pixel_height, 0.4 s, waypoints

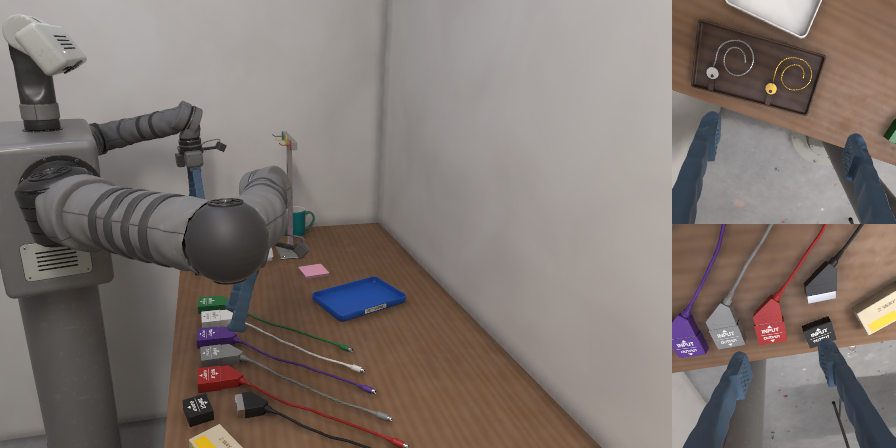R -185 493 886, -25 97 -8, 25 -1 -97, 70. L -407 450 1481, 5 100 3, 42 0 -91, 124. Camera 663, 1 33 95, 100 -2 0

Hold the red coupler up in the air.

R234317154501500500500 L208222200501506494500
